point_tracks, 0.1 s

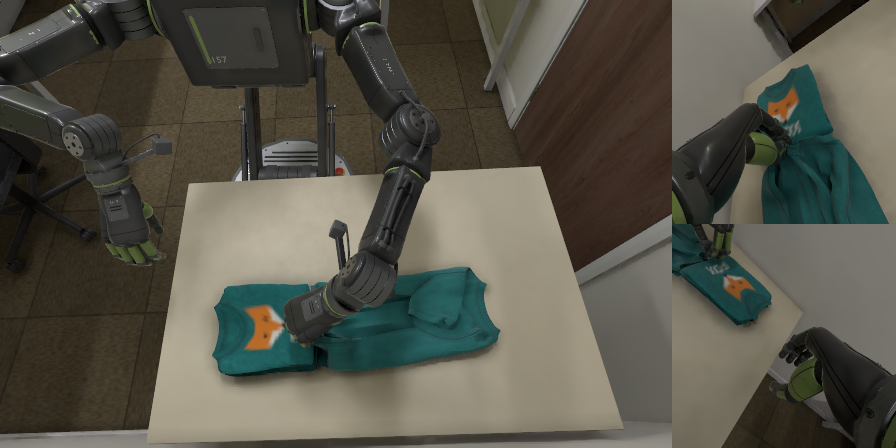R -349 36 739, 5 44 90, 18 88 -44, 40, tips 15 19 125, 21 74 125, 4 74 126, -13 75 122, -28 76 109. L -47 179 721, 6 44 90, 96 -26 7, 0, tips 11 -53 118, 19 -53 124, 4 -57 126, -12 -51 122, -27 -53 109. Base. Camera 780, -4 -44 -90
0: (122.8, 213.0, 0.631)
1: (157.3, 227.7, 0.752)
2: (156.4, 255.4, 0.725)
3: (0.015, 0.019, 0.125)
4: (0.021, 0.074, 0.125)
5: (0.004, 0.074, 0.126)
6: (-0.013, 0.075, 0.122)
7: (-0.028, 0.076, 0.109)
10: (301.7, 301.0, 0.613)
11: (315.3, 315.4, 0.722)
12: (305.2, 318.4, 0.720)
13: (0.011, -0.053, 0.118)
14: (0.019, -0.053, 0.124)
15: (0.004, -0.057, 0.126)
16: (-0.012, -0.051, 0.122)
17: (-0.027, -0.053, 0.109)
base: (0.000, 0.000, 0.000)

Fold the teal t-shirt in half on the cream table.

0: (122.9, 213.0, 0.631)
1: (157.3, 227.7, 0.752)
2: (156.4, 255.4, 0.725)
4: (0.021, 0.075, 0.125)
5: (0.004, 0.074, 0.125)
10: (300.3, 301.1, 0.614)
11: (316.0, 314.9, 0.722)
12: (301.9, 319.0, 0.721)
13: (0.015, -0.033, 0.125)
14: (0.021, -0.060, 0.125)
15: (0.004, -0.060, 0.125)
16: (-0.012, -0.061, 0.122)
17: (-0.027, -0.061, 0.109)
